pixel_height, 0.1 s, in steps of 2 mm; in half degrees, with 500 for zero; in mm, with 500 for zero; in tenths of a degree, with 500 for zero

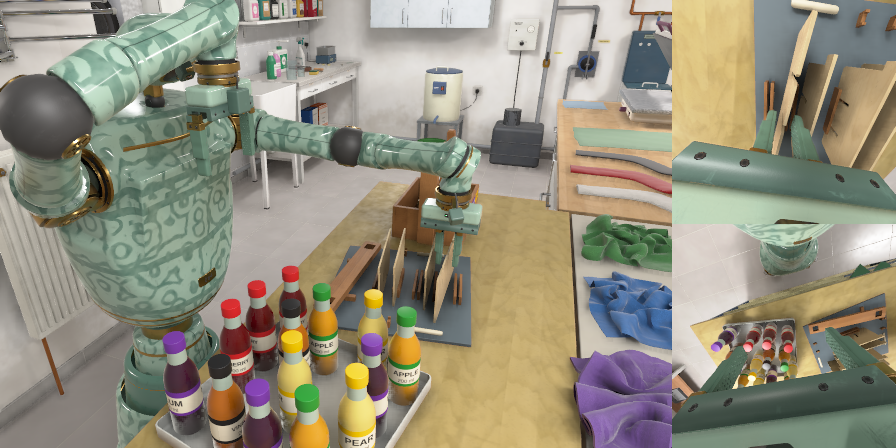R -184 233 771, 0 100 0, 42 0 91, 110. L 220 486 870, 0 100 0, -93 0 37, 22. Base. Camera 1440, -1 42 91, 100 2 0

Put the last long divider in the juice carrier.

R227156604 L446259475500500500500
